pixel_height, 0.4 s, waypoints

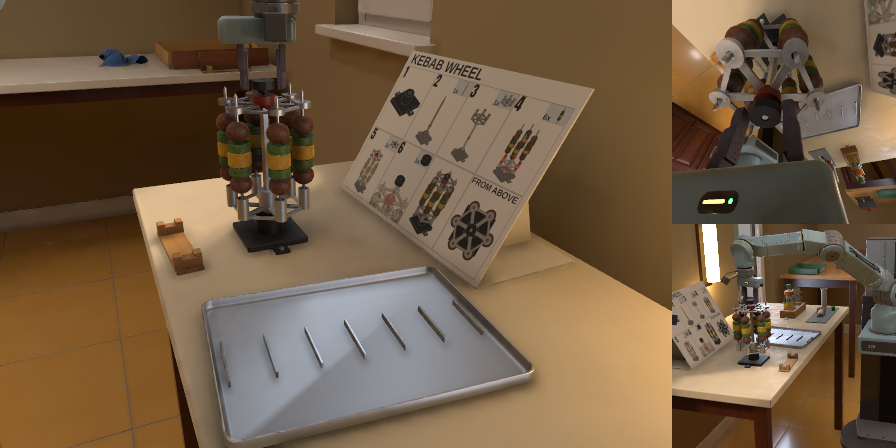R -85 137 794, 0 100 1, 99 0 12, 41. Base. Camera 390, 1 42 91, 100 -1 0

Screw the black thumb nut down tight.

R270077253500394499500 B500500500
